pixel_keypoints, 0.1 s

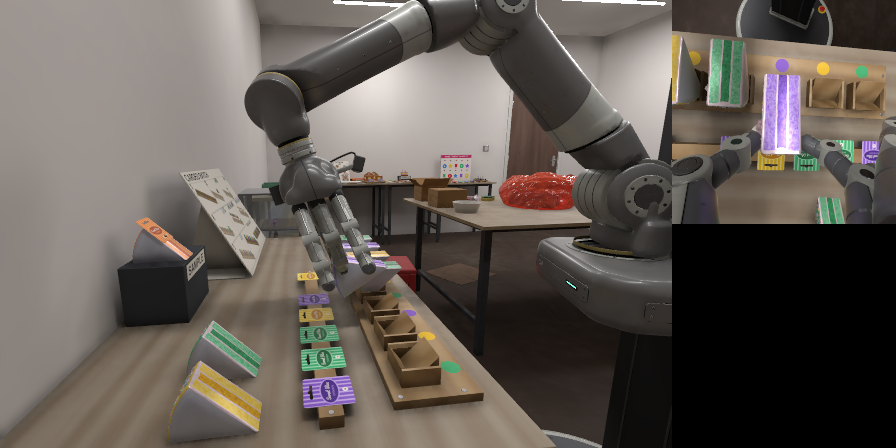R 3 58 574, 35 92 16, 13 12 -98, 41, tips 0 -37 175, 30 112 167, 0 28 178, -30 106 170. Base. Camera 1071, -1 -98 -19

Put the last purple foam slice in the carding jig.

R489454505520541495524550522t500503500i500502499m500496499r500500500 B500500500
